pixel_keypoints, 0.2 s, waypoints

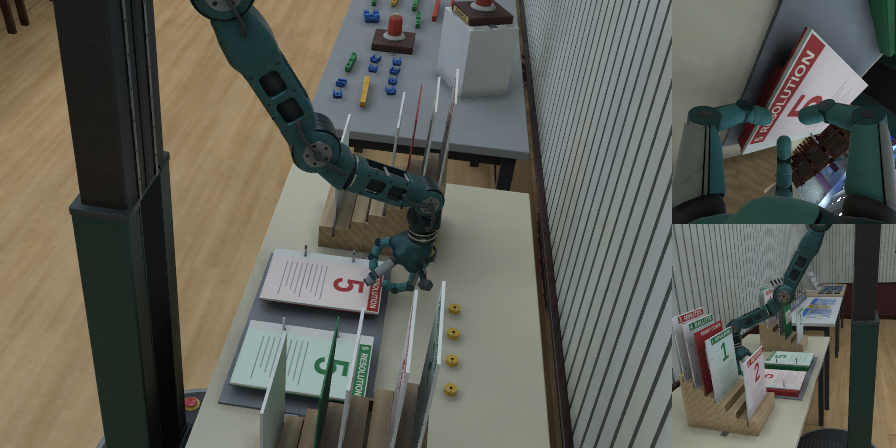R 82 120 1780, -64 57 52, -75 -60 -27, 35, tips 0 -24 136, 23 13 136, -23 13 137. Base. Camera 1900, 6 -82 -57

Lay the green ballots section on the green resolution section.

R578534499549592499532573500t500501501i497499500m503499500 B500500500
